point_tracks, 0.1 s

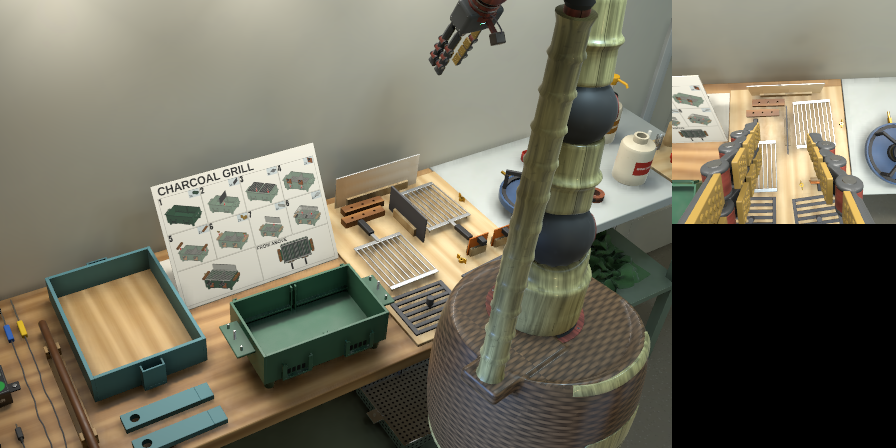R 250 -365 1827, -27 46 85, 86 -28 43, 45. Base. Camera 2216, 5 -78 -62
0: (469.9, 22.2, 1.725)
1: (435.9, 61.1, 1.813)
2: (459.5, 55.3, 1.840)
base: (0.000, 0.000, 0.000)

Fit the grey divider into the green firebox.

0: (468.3, 31.2, 1.738)
1: (434.6, 69.4, 1.826)
2: (458.1, 63.5, 1.854)
